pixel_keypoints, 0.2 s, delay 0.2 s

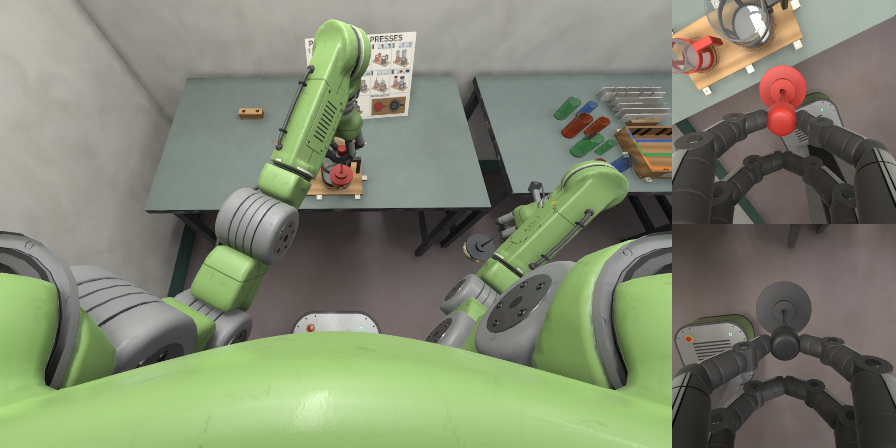R 470 31 710, 0 40 92, 100 8 -4, 17, tips 19 -15 145, 18 18 146, -18 4 141, -18 -5 140. L 9 -175 654, 0 40 92, 90 41 -18, 17, tips 19 14 146, 18 -19 146, -18 -5 142, -18 4 142. Base. Head 0 66. Camera 869, 0 -41 -91

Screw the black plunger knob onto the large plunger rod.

R702486500667515500675515501t499537476i501447456m500462468r500538469 L503338501506396503498392499t500465478i496550464m500535473r500464472 B500500500 E500500
